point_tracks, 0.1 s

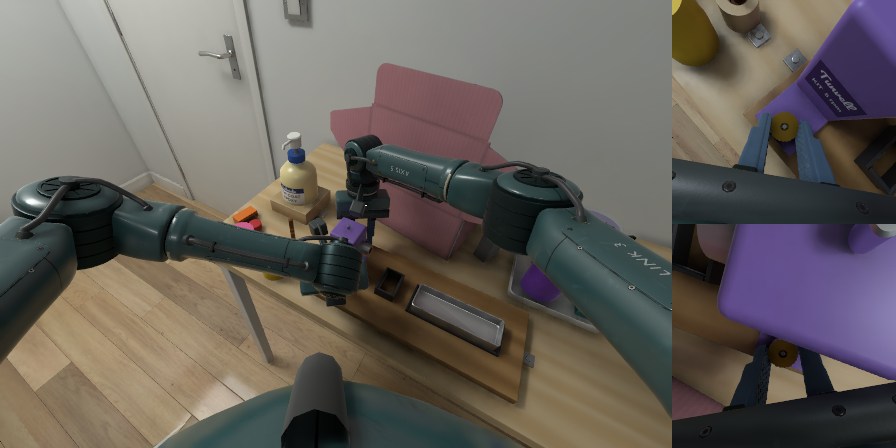R 57 38 667, 2 84 55, -100 4 -2, 29. L -10 120 580, -5 29 96, 99 -8 8, 26. Base. Head -3 44. Camera 535, 0 -72 -70
0: (361.4, 193.1, 0.602)
1: (370.1, 238.9, 0.668)
2: (349.2, 239.7, 0.667)
10: (333.1, 275.8, 0.465)
11: (341.4, 281.4, 0.582)
12: (318.9, 283.7, 0.578)
base: (0.000, 0.000, 0.000)
head: (-0.049, 0.773)

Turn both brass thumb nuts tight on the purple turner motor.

0: (361.4, 192.9, 0.602)
1: (368.3, 238.9, 0.667)
2: (351.1, 239.6, 0.666)
10: (333.2, 276.2, 0.465)
11: (340.7, 281.9, 0.581)
12: (320.1, 283.9, 0.578)
